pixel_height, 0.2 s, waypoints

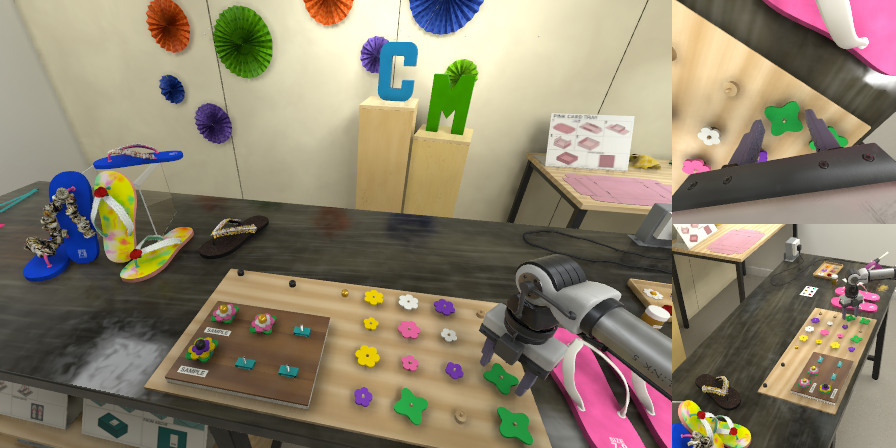R 304 517 321, 0 100 0, 56 0 -83, 57. Base. Camera 555, 0 53 85, 100 0 0

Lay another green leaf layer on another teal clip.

R501374029500500500500 B500500500
